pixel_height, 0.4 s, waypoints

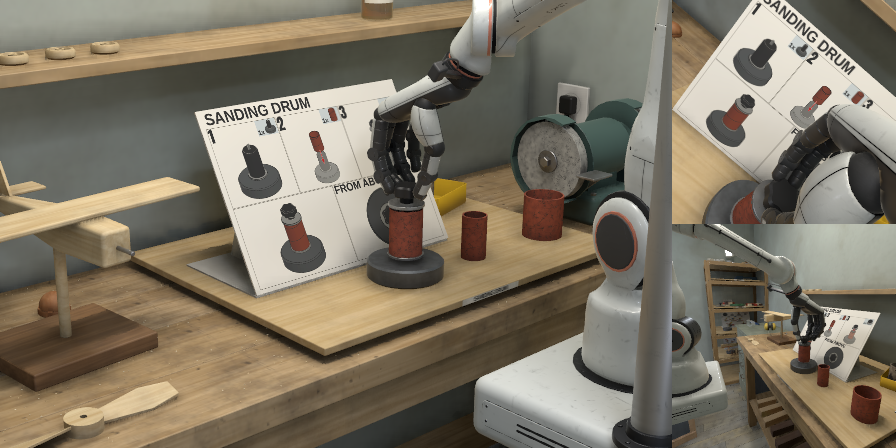R 110 482 1683, -1 100 -1, -75 0 66, 33, tips 21 40 176, 30 94 178, 6 95 177, -18 91 173, -39 94 156. Base. Camera 660, 0 31 95, 100 0 0

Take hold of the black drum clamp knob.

R404185176500534499485t502522493i499487496m500494499r500500500l500500500
